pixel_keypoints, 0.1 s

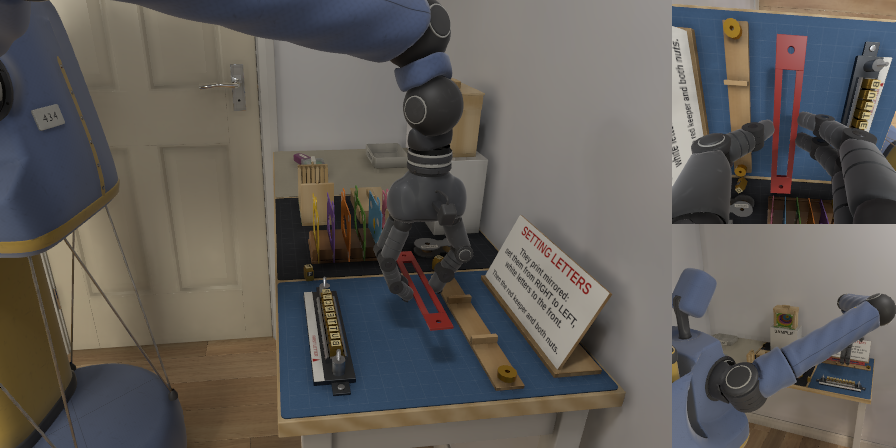R 129 87 764, 1 91 41, -99 6 -11, 27, tips 0 -24 176, 15 26 178, -15 26 178. Base. Camera 481, 0 -91 -41

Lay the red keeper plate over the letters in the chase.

R551475490559584490538586492t500513495i500490497m500489497
